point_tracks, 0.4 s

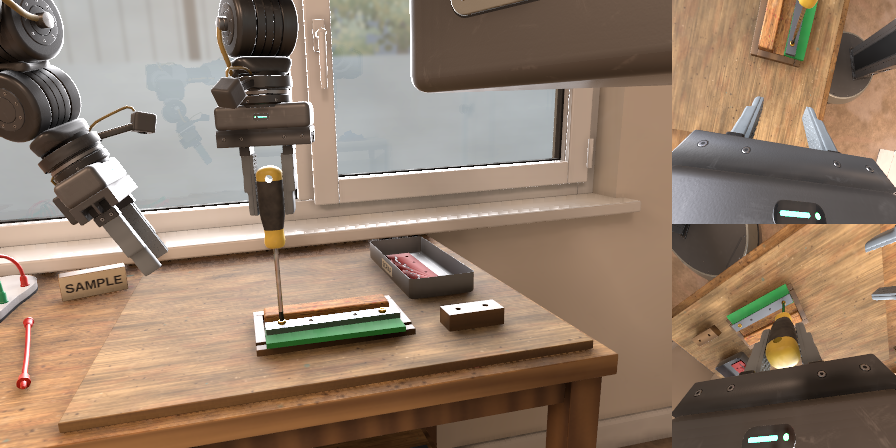R -79 -24 602, 5 97 23, -100 3 7, 33. L -221 37 583, 51 81 29, 21 21 -95, 56. Camera 1048, -5 -97 -23
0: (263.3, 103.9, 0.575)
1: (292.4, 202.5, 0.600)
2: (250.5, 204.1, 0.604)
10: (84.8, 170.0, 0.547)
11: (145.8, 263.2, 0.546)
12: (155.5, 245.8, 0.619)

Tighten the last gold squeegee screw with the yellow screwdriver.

0: (265.6, 105.7, 0.574)
1: (277.4, 206.3, 0.593)
2: (269.8, 204.0, 0.610)
10: (84.5, 170.2, 0.548)
11: (145.6, 263.3, 0.547)
12: (155.2, 245.9, 0.619)
